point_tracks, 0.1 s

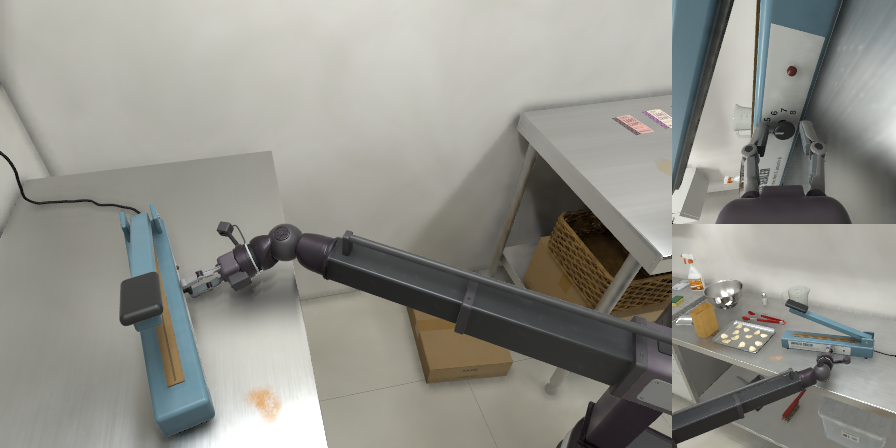R -272 119 872, -89 43 -14, 9 48 87, 35. Camera 722, 0 -73 -69
0: (249.0, 258.4, 0.889)
1: (184.8, 280.9, 0.848)
2: (195.5, 291.6, 0.896)

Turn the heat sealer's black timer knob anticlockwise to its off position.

0: (249.0, 258.8, 0.889)
1: (188.3, 284.8, 0.863)
2: (192.1, 288.7, 0.880)
